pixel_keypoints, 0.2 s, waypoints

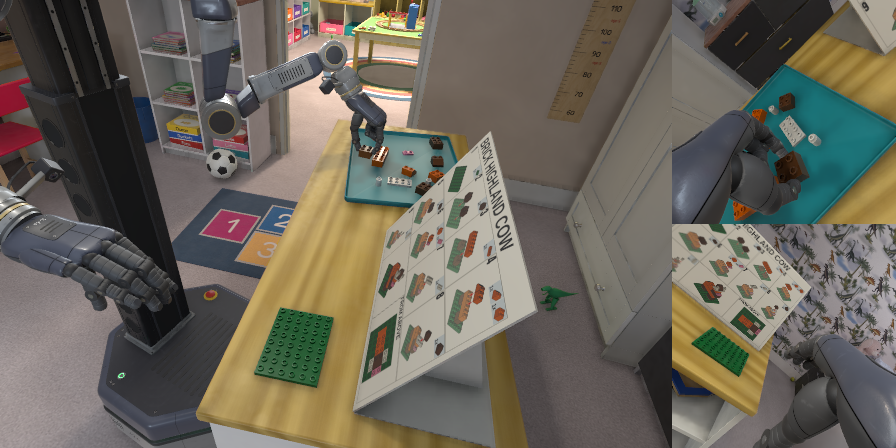R -262 92 490, 37 82 45, 91 -22 -34, 96, tips 15 -12 123, 21 106 124, 4 106 125, -13 107 122, -28 104 102. L 80 -199 1004, -6 79 61, -94 -25 24, 14, tips 15 -27 124, 15 -68 125, 6 -45 63, -10 -43 56, -22 -42 50. Base. Camera 1311, 6 -79 -61

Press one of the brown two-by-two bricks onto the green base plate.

R232491500i500500500r500500500 L532323468523391469530394472t502481495i503519495m500500500r500500500l500500500
